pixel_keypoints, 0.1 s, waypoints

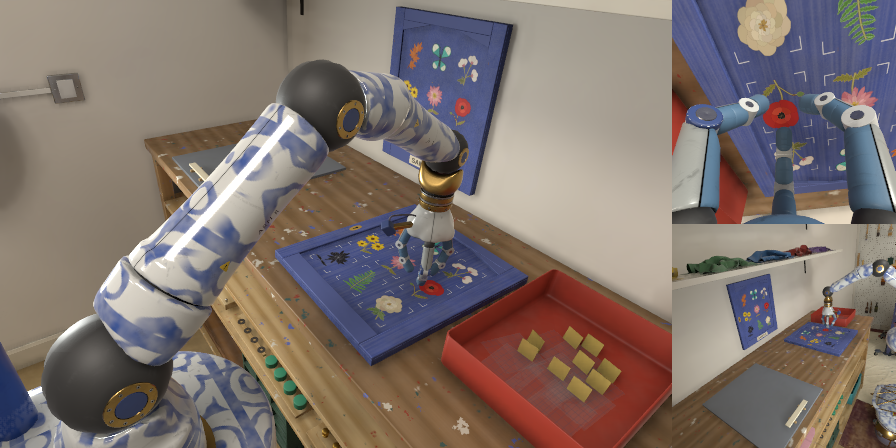R 168 92 858, -6 85 52, 16 -50 85, 34, tips 0 -25 147, 21 12 147, -22 13 147. Base. Camera 593, 3 -85 -53

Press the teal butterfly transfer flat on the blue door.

R615489508607578514602555507t500500500i500500500m500500500 B500500500
